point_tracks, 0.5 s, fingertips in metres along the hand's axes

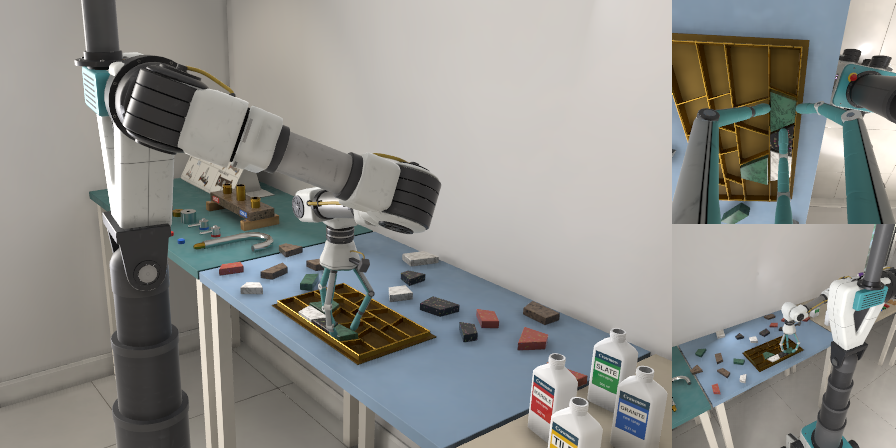R 7 225 1601, -1 95 31, -99 3 -12, 43, tips 0 -31 199, 25 14 199, -22 12 199. Base. Camera 752, 0 -95 -31
0: (338.8, 274.9, 1.563)
1: (352.6, 324.9, 1.605)
2: (323.9, 326.3, 1.597)
3 thumb: (0.000, -0.031, 0.199)
4 index: (0.025, 0.014, 0.199)
5 middle: (-0.022, 0.012, 0.199)
base: (0.000, 0.000, 0.000)

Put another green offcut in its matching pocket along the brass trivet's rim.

0: (339.2, 264.0, 1.556)
1: (359.7, 314.1, 1.599)
2: (317.5, 316.2, 1.588)
3 thumb: (0.000, -0.043, 0.200)
4 index: (0.037, 0.021, 0.199)
5 middle: (-0.037, 0.021, 0.200)
